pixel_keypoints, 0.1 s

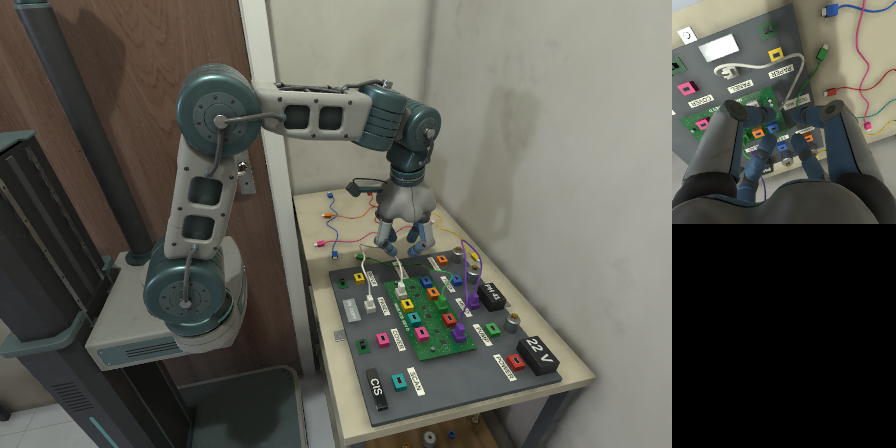R 137 39 715, 8 75 65, 78 -45 43, 36, tips 0 -27 157, 28 0 157, 0 27 157, -28 0 157. Base. Camera 562, -5 -83 -56

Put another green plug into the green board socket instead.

R565449526555529519563507529t500500500i500500500m500500500r500500500 B500500500
